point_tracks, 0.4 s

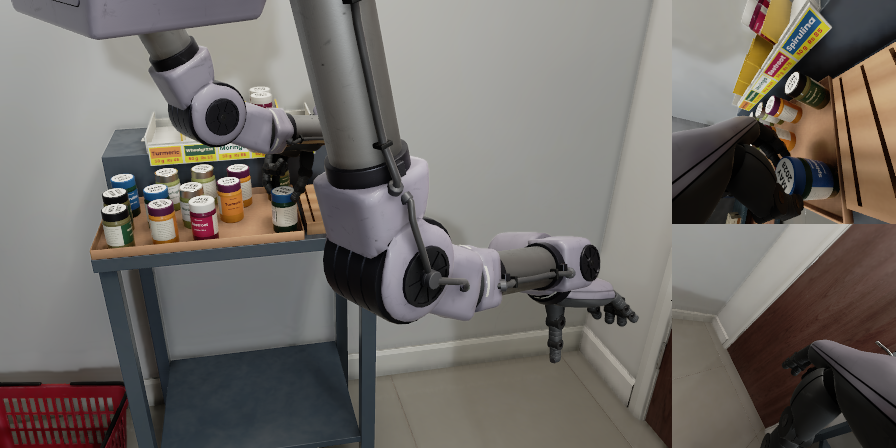R 372 168 922, 29 87 40, 79 -45 42, 96, tips 15 -12 123, 26 105 124, 5 106 125, -16 106 122, -40 102 103. L -106 -67 1226, -26 96 13, 76 28 -58, 44, tips 15 -16 125, 23 -76 126, 5 -75 125, -11 -40 66, -27 -37 59. Base. Camera 1365, -2 -89 -45
0: (568.1, 266.8, 0.874)
1: (554.5, 353.6, 0.897)
2: (601.7, 313.6, 0.946)
3: (0.015, -0.012, 0.123)
4: (0.026, 0.105, 0.124)
5: (0.005, 0.106, 0.125)
6: (-0.016, 0.106, 0.122)
7: (-0.040, 0.102, 0.103)
10: (297.5, 132.5, 1.211)
11: (294.3, 194.2, 1.208)
12: (271.7, 186.2, 1.245)
13: (0.015, -0.016, 0.125)
14: (0.023, -0.076, 0.126)
15: (0.005, -0.075, 0.125)
16: (-0.011, -0.040, 0.066)
17: (-0.027, -0.037, 0.059)
base: (0.000, 0.000, 0.000)

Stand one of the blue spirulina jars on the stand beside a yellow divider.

0: (568.1, 266.7, 0.874)
1: (554.5, 353.5, 0.897)
2: (601.7, 313.5, 0.946)
10: (299.3, 116.8, 1.195)
11: (290.3, 177.9, 1.199)
12: (275.4, 171.8, 1.229)
13: (0.017, -0.046, 0.118)
14: (0.022, -0.059, 0.122)
15: (0.005, -0.061, 0.121)
16: (-0.011, -0.040, 0.060)
17: (-0.027, -0.037, 0.055)
base: (0.000, 0.000, -0.001)
